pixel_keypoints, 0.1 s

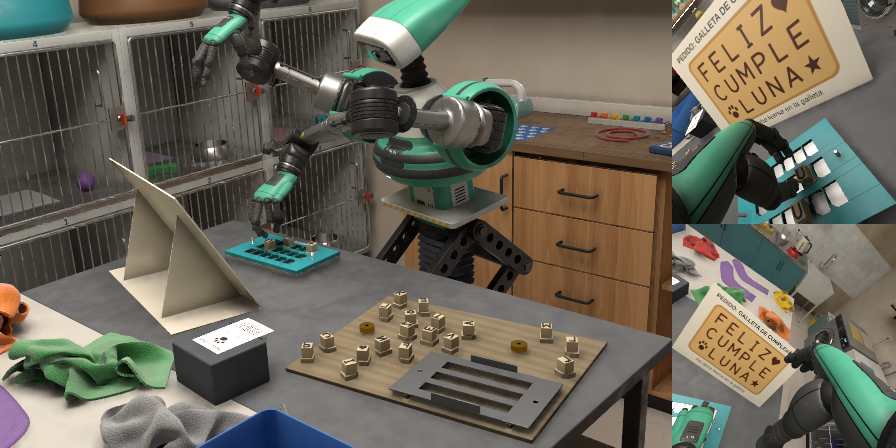R -240 -322 1784, 6 95 32, -83 23 -51, 96, tips 15 -12 123, 21 106 124, 4 106 125, -13 107 122, -28 104 102. L -155 13 1881, 3 96 28, 68 -23 70, 27, tips 15 -26 124, 24 -68 126, 7 -68 125, -10 -41 60, -21 -39 54. Base. Camera 667, -6 -95 -32

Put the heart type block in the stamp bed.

R385198500 L434427476445499479428508475t500502500i500499500m500498500r500500502l500500501 B500500500
